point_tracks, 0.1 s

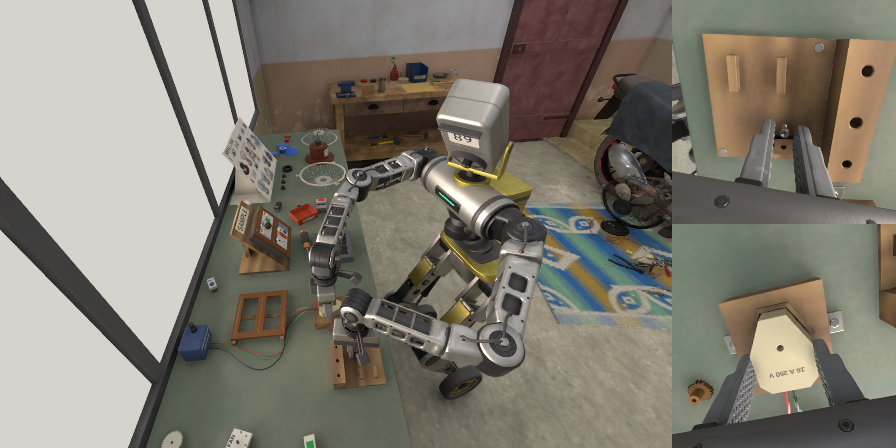R -23 241 898, 5 77 63, 8 63 -77, 50. L 56 344 808, 5 77 63, -99 -3 11, 18. Base. Camera 808, -5 -77 -63
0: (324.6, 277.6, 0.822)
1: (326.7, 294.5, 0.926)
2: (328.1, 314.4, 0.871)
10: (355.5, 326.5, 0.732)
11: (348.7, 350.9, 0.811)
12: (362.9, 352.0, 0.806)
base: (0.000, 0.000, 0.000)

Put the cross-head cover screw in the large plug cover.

0: (324.5, 278.6, 0.824)
1: (326.6, 296.6, 0.923)
2: (327.8, 313.7, 0.877)
10: (355.5, 326.6, 0.732)
11: (352.0, 351.2, 0.810)
12: (359.5, 351.8, 0.807)
